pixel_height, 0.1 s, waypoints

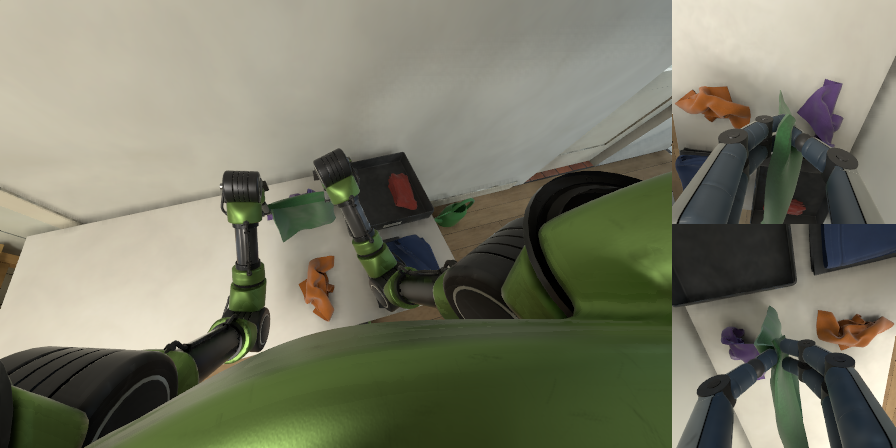R -22 646 424, -1 100 0, 18 0 -98, 2, tips 0 -15 144, 12 4 145, -12 4 146. L -236 645 366, 0 100 0, -34 0 94, 0, tips 0 6 145, 12 -3 147, -12 -3 147. Base. Camera 955, 0 90 44, 100 0 0

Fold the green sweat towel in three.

R329191330499500500498t500521491i500486493m500482491 L262206331499500500501t500476486i500519490m500520490 B500500500
